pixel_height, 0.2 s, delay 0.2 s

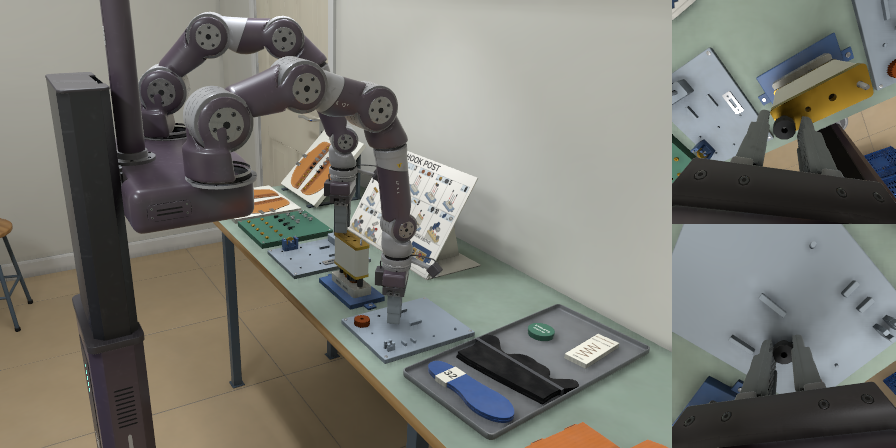R 138 711 1258, 0 100 0, -20 0 -98, 22. L 20 574 1475, 0 100 0, -19 0 -98, 35. Base. Camera 742, 0 36 93, 100 -1 0

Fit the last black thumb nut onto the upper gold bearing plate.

R393314031500500500478 L342224167500500500465 B500500500
